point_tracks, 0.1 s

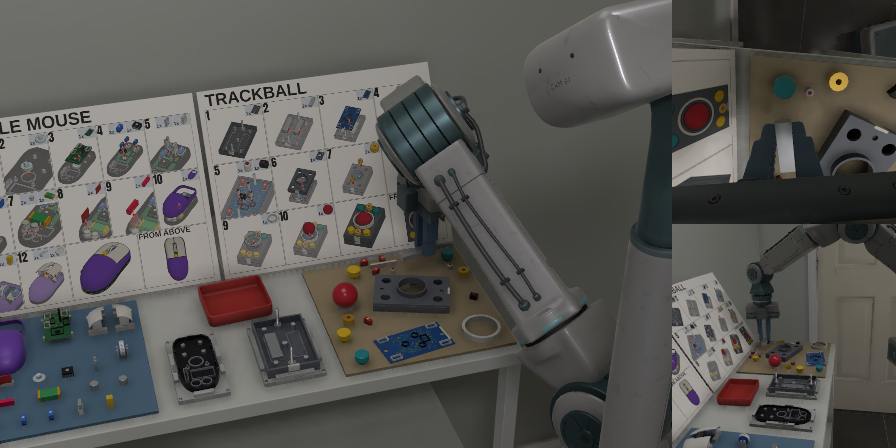R 142 32 1787, 2 84 54, 42 48 -77, 15. Camera 1857, -2 -84 -54
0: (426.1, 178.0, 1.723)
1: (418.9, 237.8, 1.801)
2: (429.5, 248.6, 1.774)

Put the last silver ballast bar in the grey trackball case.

0: (412.8, 169.4, 1.692)
1: (409.4, 233.0, 1.764)
2: (416.9, 238.7, 1.750)
